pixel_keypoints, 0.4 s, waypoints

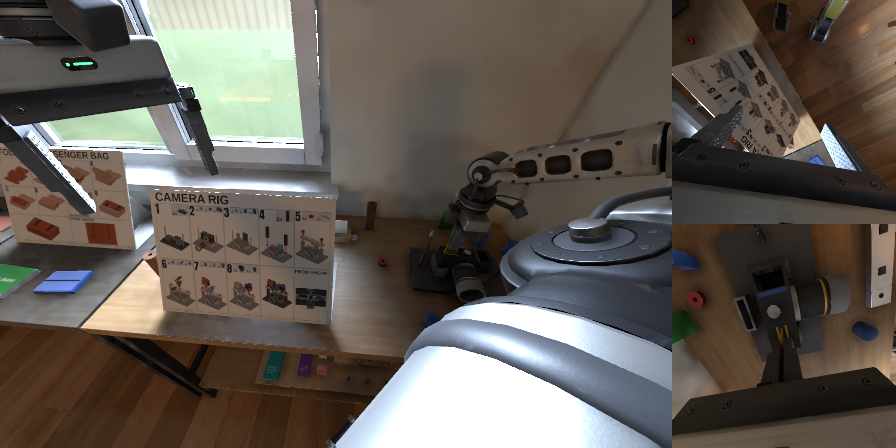R 302 52 575, 0 76 66, -16 65 -74, 3. L -202 -49 247, 0 75 66, -76 43 -48, 110. Base. Head -40 41. Camera 536, 0 -75 -66

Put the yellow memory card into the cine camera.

R631482523613533516614539526 L235223503 B500500500
